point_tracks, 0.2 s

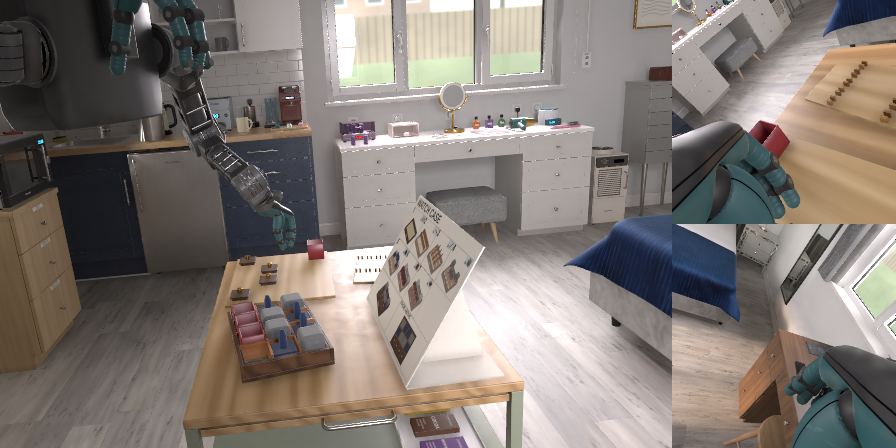R -193 -176 599, 7 96 28, 91 6 -41, 96, tips 15 -12 123, 21 106 124, 4 106 125, -13 107 122. L -142 56 1563, 11 97 22, -46 25 -85, 13, tips 15 -33 124, 24 -61 125, 6 -61 126, -10 -40 66. Base. Camera 590, -7 -96 -28
0: (138.2, -62.2, 0.566)
1: (116.9, 63.5, 0.623)
2: (200.2, 56.3, 0.575)
3: (0.015, -0.012, 0.123)
4: (0.021, 0.106, 0.124)
5: (0.004, 0.106, 0.125)
6: (-0.013, 0.107, 0.122)
10: (279.0, 201.3, 1.537)
11: (281.5, 244.6, 1.549)
12: (287.7, 241.3, 1.577)
13: (0.015, -0.033, 0.124)
14: (0.024, -0.061, 0.125)
15: (0.006, -0.061, 0.126)
16: (-0.010, -0.040, 0.066)
base: (0.000, 0.000, 0.000)

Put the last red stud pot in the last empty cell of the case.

0: (138.3, -62.0, 0.566)
1: (116.8, 63.7, 0.623)
2: (200.2, 56.5, 0.575)
10: (287.2, 196.9, 1.591)
11: (289.5, 238.8, 1.601)
12: (294.2, 236.0, 1.631)
15: (0.007, -0.061, 0.126)
